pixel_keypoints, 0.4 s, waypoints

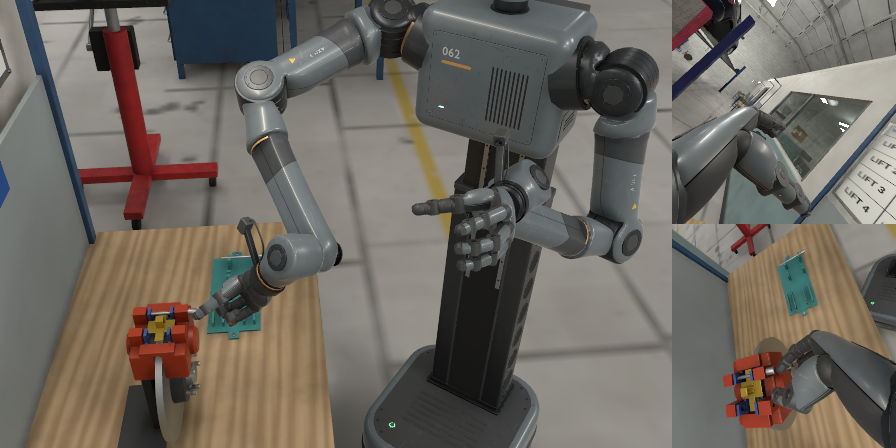R -233 158 1208, -85 52 0, 11 18 98, 10, tips 16 28 123, 25 66 125, 6 44 75, -13 40 66. L 138 -1 888, -94 18 -30, -35 -33 88, 96, tips 17 13 122, 29 -106 123, 6 -107 125, -18 -107 121. Camera 1121, 0 -80 -60

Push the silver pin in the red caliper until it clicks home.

R428577501368629502372630498t500500500i499498500m500500500r500500500 L677474500579478500621521500
